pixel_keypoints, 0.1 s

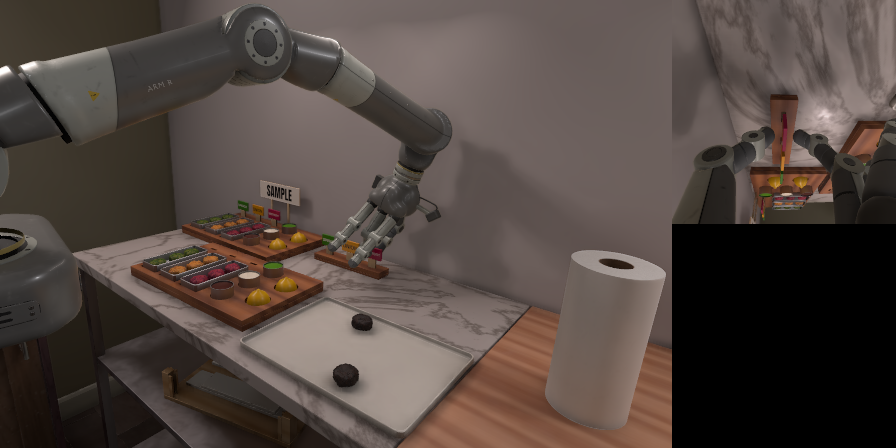R 89 52 985, -33 84 43, -63 15 -76, 24, tips 0 -25 176, 30 125 157, 0 22 178, -30 122 159. Base. Camera 392, 3 -96 -28

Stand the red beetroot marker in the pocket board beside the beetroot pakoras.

R557470502541535498533539506t500505500i500500500m500495501r500503497 B500500500
